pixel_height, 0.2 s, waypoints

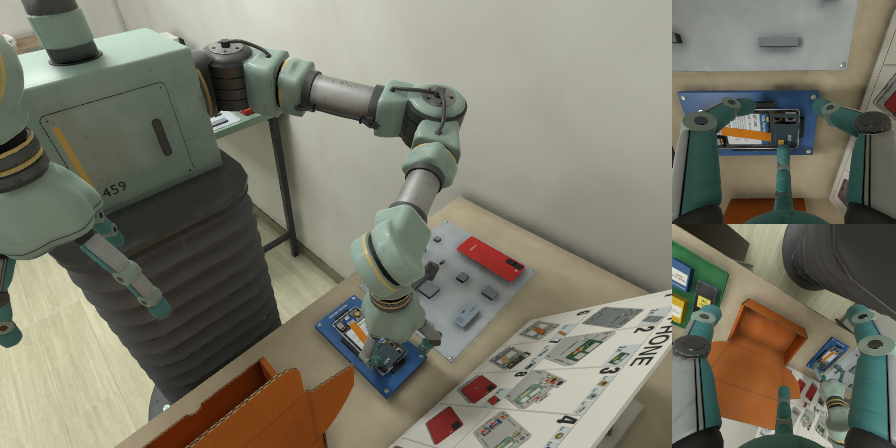R -273 310 254, 0 100 0, 75 0 67, 142, tips 0 -82 147, 71 41 147, -71 41 147. L 78 571 337, 12 99 10, 94 -8 -33, 73, tips 0 45 146, 39 -22 146, -38 -23 146. Base. Camera 608, -3 66 75, 100 4 0

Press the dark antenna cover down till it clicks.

R096288299 L397336045500500500502t500500500i500500500m497499501 B500500500
